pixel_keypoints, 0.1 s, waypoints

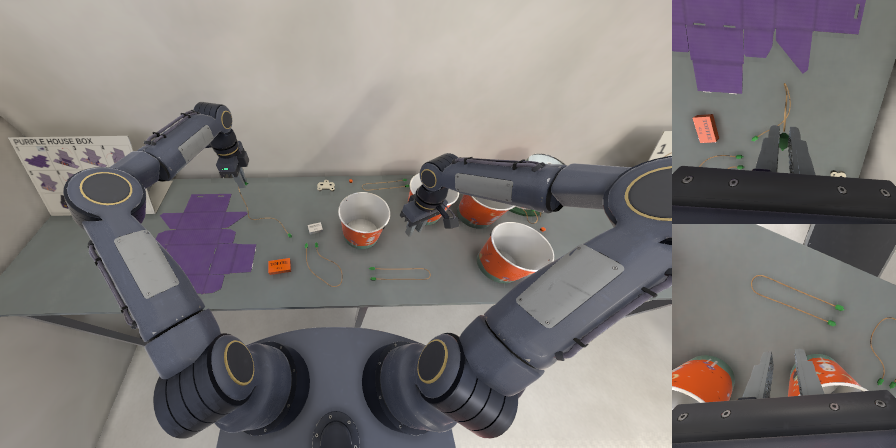R 231 17 707, 0 59 81, -89 36 -26, 25. L -308 -137 780, 0 58 81, 0 -81 58, 10. Base. Head 0 54. Camera 777, 0 -58 -81

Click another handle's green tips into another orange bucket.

R587467498579501503569513495 L381413549396451540395457548 B500500500 E503500
